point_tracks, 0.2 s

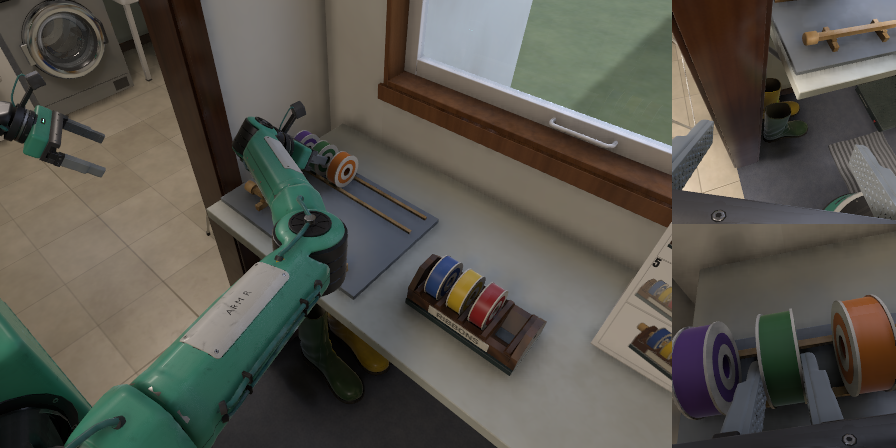R -47 -158 1100, 55 4 83, 72 48 -50, 28. L -480 -143 941, 71 28 65, 34 67 -66, 110. Camera 741, -3 -70 -71
0: (282.3, 147.0, 1.000)
1: (308.1, 151.9, 1.112)
2: (322.3, 160.1, 1.088)
10: (29.0, 127.2, 0.863)
11: (96.5, 171.2, 0.897)
12: (96.4, 134.7, 0.984)

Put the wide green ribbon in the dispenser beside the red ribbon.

0: (279.4, 144.2, 0.989)
1: (307.6, 150.5, 1.098)
2: (318.3, 156.6, 1.080)
10: (29.0, 127.2, 0.863)
11: (96.5, 171.2, 0.897)
12: (96.5, 134.6, 0.984)
